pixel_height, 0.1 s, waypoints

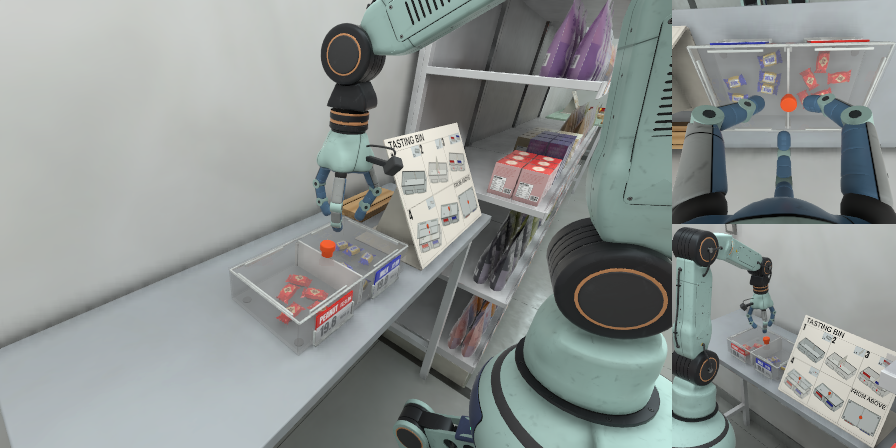R 30 247 503, 2 100 2, -95 2 -31, 51, tips 0 -33 146, 29 17 146, -29 17 146. Base. Camera 413, 4 47 88, 100 -8 0

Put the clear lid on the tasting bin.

R354208185499500499499t500499500i500500500m500500500 B500499500
